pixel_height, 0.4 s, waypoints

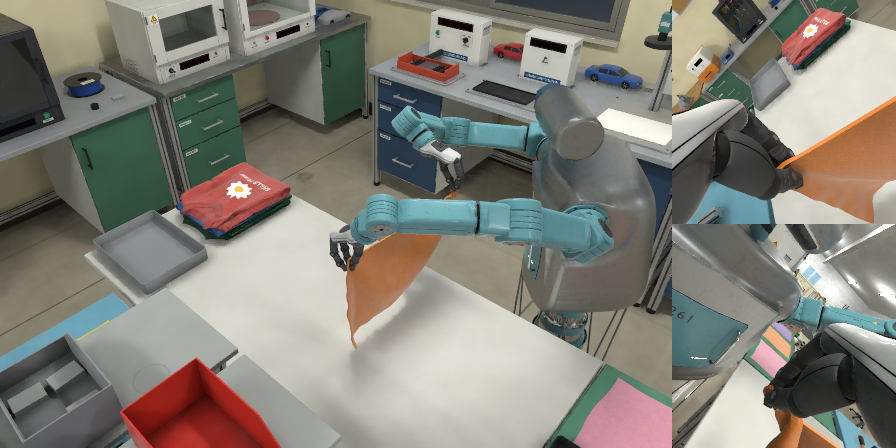R 296 867 1316, 24 94 -25, 66 -34 -67, 0, tips 17 40 125, 20 54 125, 5 52 125. L -8 866 994, 0 100 0, 79 0 -62, 0, tips 14 -37 125, 21 -48 125, 4 -47 125. Base. Camera 1204, -3 60 80, 100 4 0

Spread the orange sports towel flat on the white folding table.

R453184337507506506500t502533483i499479490m500489494 L348262338501500499500t504467484i497521490m501509495 B500500500
